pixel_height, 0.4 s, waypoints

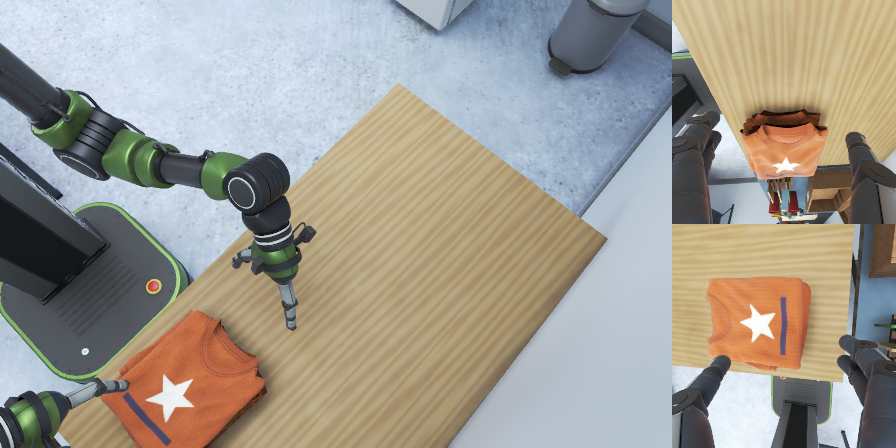R -370 882 2, 29 96 2, -59 19 -78, 113, tips 0 -66 146, 12 65 147, -12 64 147. L -118 925 220, -23 94 -26, 63 -6 -78, 126, tips 0 75 146, 12 -73 147, -12 -74 147. Base. Camera 1102, 0 94 35, 100 -1 0

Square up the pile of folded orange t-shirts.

R092421220500500500501t500500500i500500500m500500500 L265288187500501499500t500499501i500500500m500500499
